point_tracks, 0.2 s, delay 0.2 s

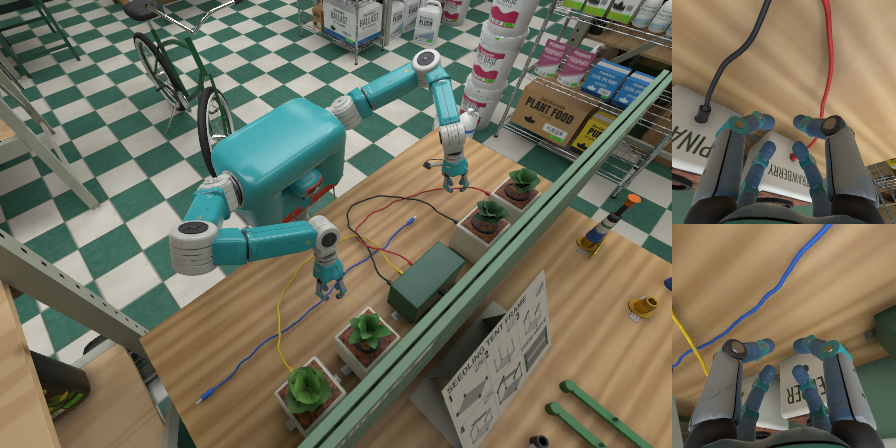R -12 192 944, 10 80 60, 75 33 -57, 32, tips 0 -23 123, 23 0 123, 0 23 123, -23 0 123. L 423 -134 1167, 31 65 70, -53 -49 69, 32, tips 0 23 123, 23 0 123, 0 -23 123, -23 0 123. Base. Camera 1791, -3 -59 -80
0: (325.7, 259.5, 0.872)
1: (324.1, 286.3, 0.959)
2: (337.7, 294.5, 0.929)
3: (0.000, -0.023, 0.123)
4: (0.023, 0.000, 0.123)
5: (0.000, 0.023, 0.123)
6: (-0.023, 0.000, 0.123)
10: (453.1, 158.2, 1.083)
11: (449.4, 182.0, 1.185)
12: (460.9, 188.1, 1.149)
13: (0.000, 0.023, 0.123)
14: (0.023, 0.000, 0.123)
15: (0.000, -0.023, 0.123)
16: (-0.023, 0.000, 0.123)
base: (0.000, 0.000, 0.000)

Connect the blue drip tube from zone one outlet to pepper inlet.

0: (290.7, 287.9, 0.830)
1: (290.9, 309.6, 0.923)
2: (299.4, 323.4, 0.889)
3: (0.000, -0.023, 0.124)
6: (-0.023, 0.000, 0.124)
10: (441.1, 167.5, 1.063)
11: (435.1, 189.9, 1.169)
12: (449.2, 194.3, 1.141)
13: (0.000, 0.022, 0.123)
14: (0.023, 0.000, 0.124)
15: (0.000, -0.023, 0.124)
16: (-0.024, 0.000, 0.124)
